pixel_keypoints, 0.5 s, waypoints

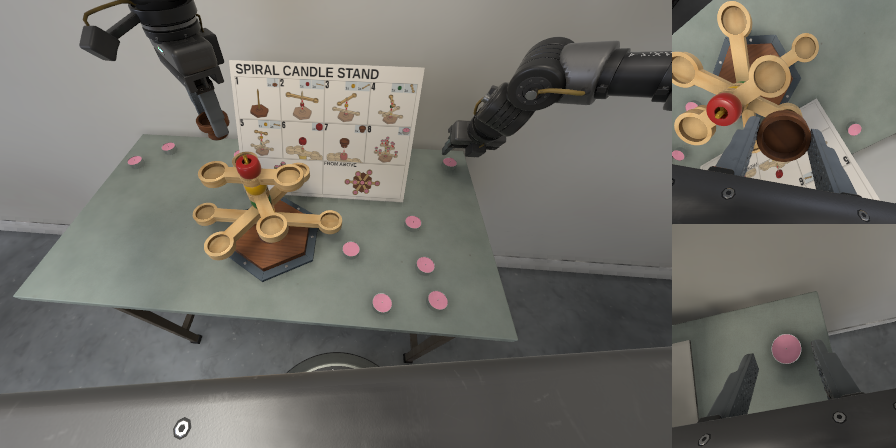R 324 -194 692, 4 8 100, 100 7 -4, 55. L -201 -169 422, 0 57 82, -64 -63 44, 49. Base. Head -4 55. Camera 1269, 0 -57 -82

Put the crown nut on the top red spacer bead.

R643360500 L371201458389328457415347482 B500500500 E501500
